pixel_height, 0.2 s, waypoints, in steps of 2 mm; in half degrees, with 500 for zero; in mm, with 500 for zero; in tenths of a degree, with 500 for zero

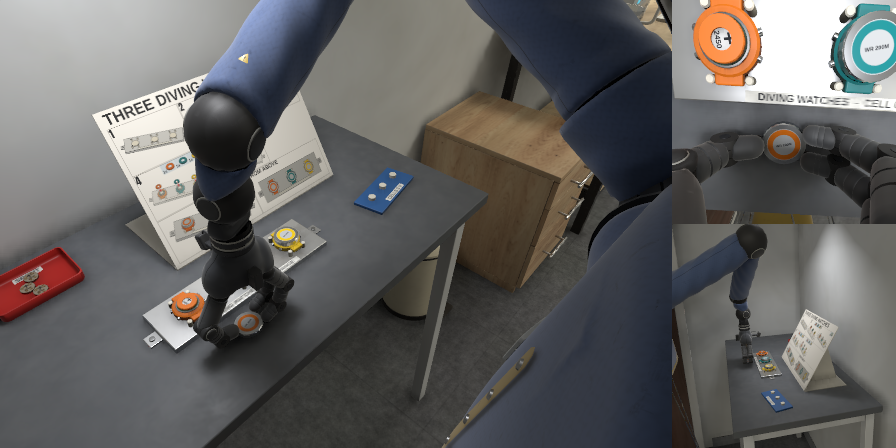R -143 621 476, 0 100 0, 68 1 73, 37, tips 0 -31 159, 15 28 160, -15 28 160. Base. Camera 1511, 0 65 76, 100 0 0

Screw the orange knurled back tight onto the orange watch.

R246316453500500500485t500508497i500494497m500493497 B500500500
